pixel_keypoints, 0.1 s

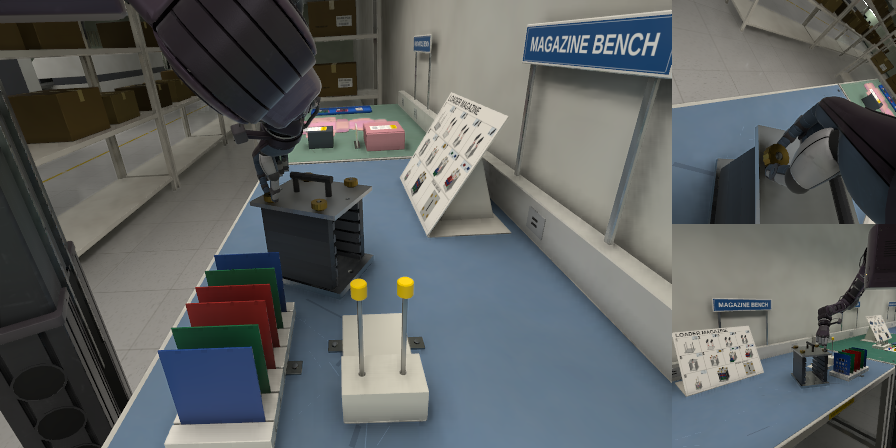R -116 -55 676, 5 90 43, -50 -35 79, 10, tips 12 24 104, 13 56 105, 5 38 53, -8 36 47, -18 35 43. Base. Camera 415, -6 -90 -43

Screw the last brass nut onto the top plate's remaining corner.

R425351500436456506432450494t509536481i507465481m500500500r500500500l501499501 B500500500
